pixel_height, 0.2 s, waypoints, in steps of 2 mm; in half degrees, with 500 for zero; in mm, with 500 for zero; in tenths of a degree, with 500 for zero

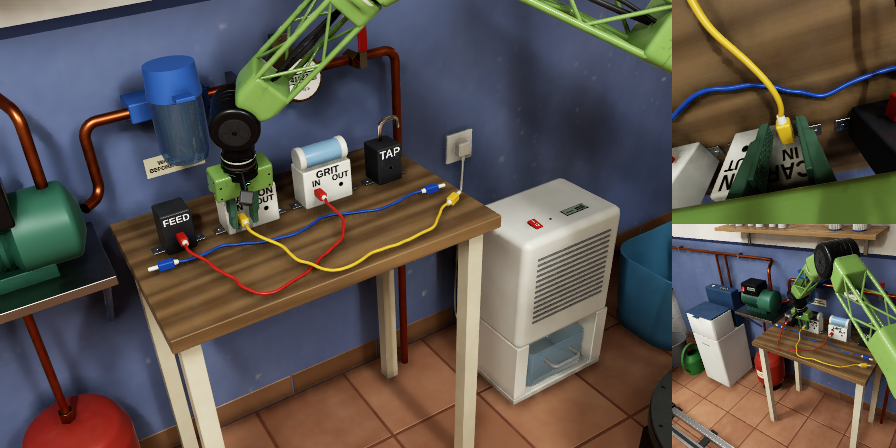R -229 659 1123, -10 98 19, -88 0 -48, 31. Base. Camera 1407, -4 51 86, 100 8 0

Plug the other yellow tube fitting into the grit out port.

R243219377 B500500500
